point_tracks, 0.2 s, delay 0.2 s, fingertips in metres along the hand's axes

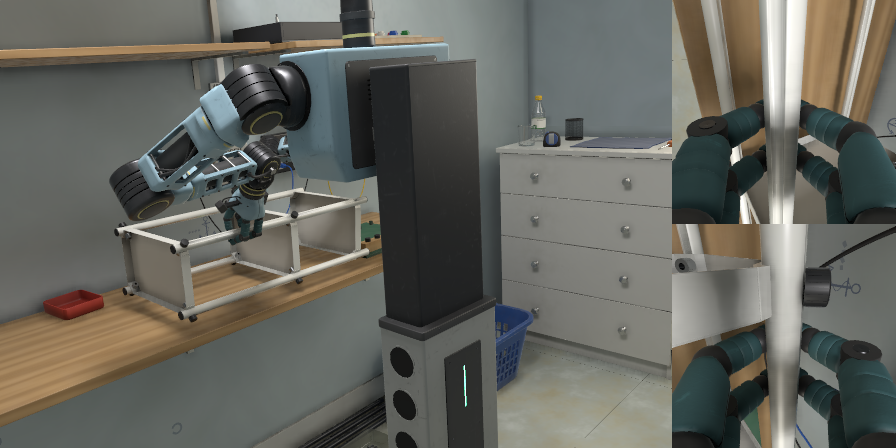R -269 -48 1840, -40 67 63, -59 -71 38, 0, tips 19 -3 130, 19 5 130, -19 4 129, -19 -4 129. L -232 31 1509, -30 77 57, -64 -61 48, 0, tips 19 3 129, 19 -5 130, -19 -5 130, -19 4 130. Base. Camera 1346, -8 -97 -23
0: (255.7, 177.1, 1.764)
1: (244.4, 208.9, 1.836)
2: (240.8, 204.0, 1.844)
3 thumb: (0.019, -0.003, 0.130)
4 index: (0.019, 0.005, 0.130)
5 middle: (-0.019, 0.004, 0.129)
6 ring: (-0.019, -0.004, 0.129)
10: (249.2, 196.2, 1.441)
11: (235.4, 233.3, 1.514)
12: (240.1, 238.5, 1.504)
13 thumb: (0.019, 0.003, 0.129)
14 index: (0.019, -0.005, 0.130)
15 middle: (-0.019, -0.005, 0.130)
16 ring: (-0.019, 0.004, 0.130)
base: (0.000, 0.000, 0.000)

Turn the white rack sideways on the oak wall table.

0: (265.3, 174.7, 1.740)
1: (256.9, 208.3, 1.812)
2: (253.5, 203.7, 1.822)
3 thumb: (0.019, 0.025, 0.108)
4 index: (0.019, -0.034, 0.093)
5 middle: (-0.019, -0.034, 0.095)
6 ring: (-0.019, 0.035, 0.093)
10: (249.4, 196.5, 1.415)
11: (237.9, 234.1, 1.491)
12: (242.2, 239.4, 1.480)
13 thumb: (0.019, -0.025, 0.110)
14 index: (0.019, 0.036, 0.091)
15 middle: (-0.019, 0.036, 0.092)
16 ring: (-0.019, -0.036, 0.093)
